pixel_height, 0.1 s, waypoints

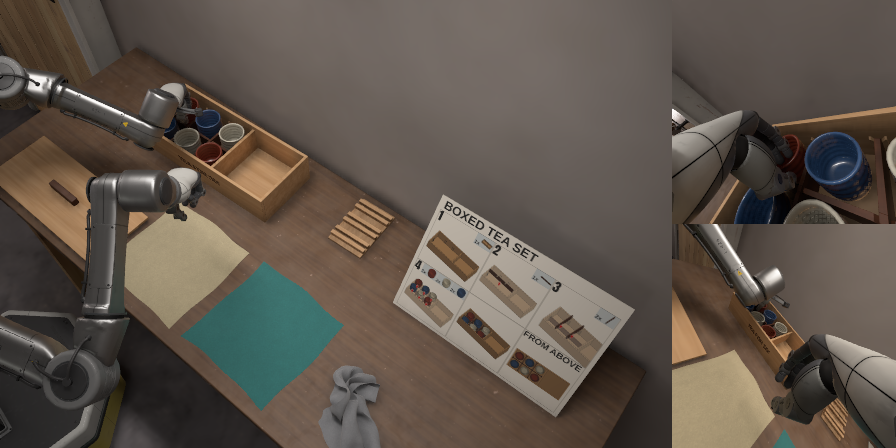R -346 1078 779, 0 100 0, 23 0 97, 21, tips 16 32 134, 25 69 135, 7 69 135, -11 43 71. L -439 1230 1208, -2 98 21, 9 21 -97, 20, tips 16 -33 134, 26 -69 135, 7 -69 135, -11 -43 71. Base. Camera 1300, -2 83 56, 100 2 0

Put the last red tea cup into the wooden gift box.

R184207223t500500500i500500500r500500500 L183107093500500500504t499503501i500500500m500499500r500500500 B499500500
